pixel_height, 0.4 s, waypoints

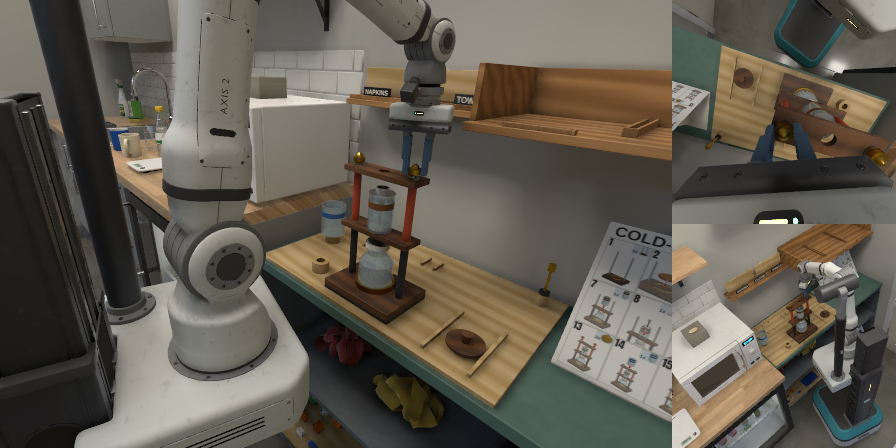R 163 174 693, 1 100 0, -92 1 40, 26. Base. Camera 520, 1 40 92, 100 -4 0

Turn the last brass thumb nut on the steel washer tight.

R414167346500514500510 B500500500
